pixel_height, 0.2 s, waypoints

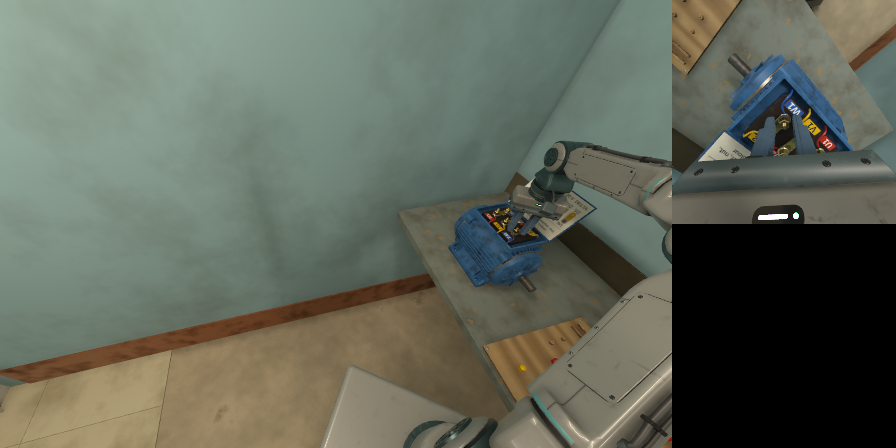R 507 538 493, 0 100 0, -91 0 41, 22. Base. Camera 750, 0 73 69, 100 0 0

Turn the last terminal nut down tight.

R517227212500500500479 B500500500
